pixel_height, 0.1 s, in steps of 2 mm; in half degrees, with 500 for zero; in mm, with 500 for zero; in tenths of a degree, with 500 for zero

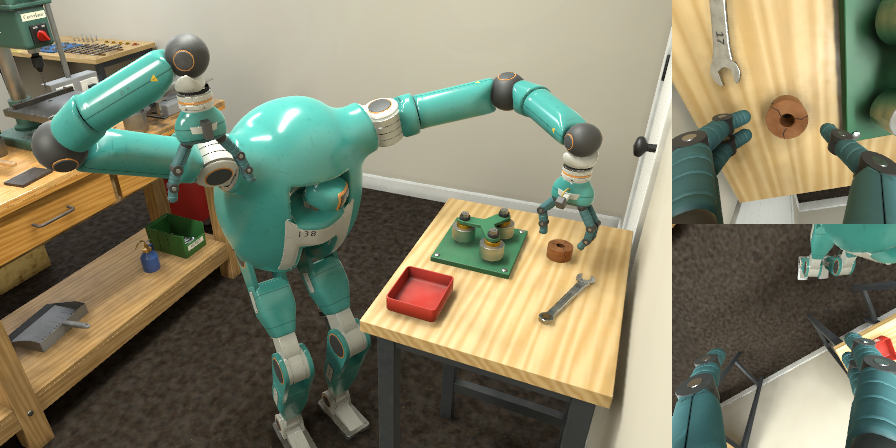R -256 430 916, 0 100 0, 86 0 52, 126, tips 0 -75 146, 12 74 147, -12 74 147. L 495 678 1075, -1 100 1, -73 -1 69, 76, tips 0 49 146, 12 -44 147, -12 -44 147. Base. Camera 1591, -3 50 87, 100 5 0

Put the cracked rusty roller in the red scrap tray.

R210183580 L563235454500500500495t500497500i500501500m500501500 B500500500
